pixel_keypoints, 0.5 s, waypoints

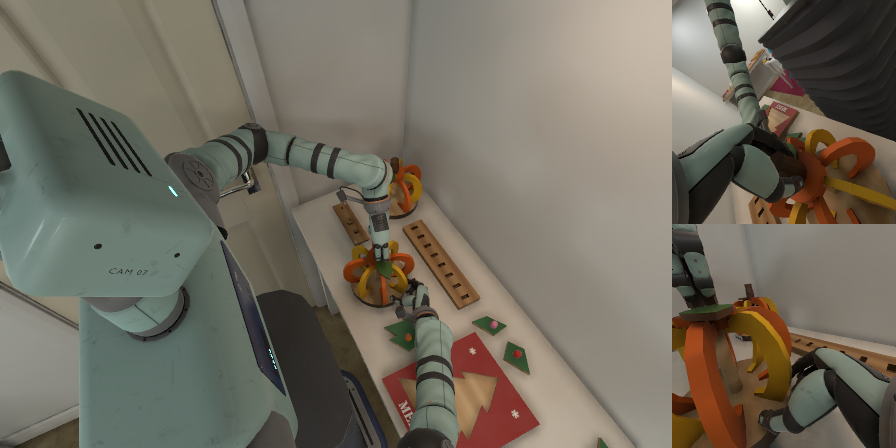R 171 177 978, -54 -2 84, 64 -66 40, 28, tips 13 12 104, 13 67 105, 6 37 62. L 106 67 908, 10 59 80, -20 -78 59, 20, tips 14 -24 104, 20 -57 105, 5 -56 105. Base. Camera 936, -10 -59 -80

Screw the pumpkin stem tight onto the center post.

R597611504556610502569588506t493499500i498502500m500500499 L542496500546535490538543508t499491498i499507498m500505498 B500500500
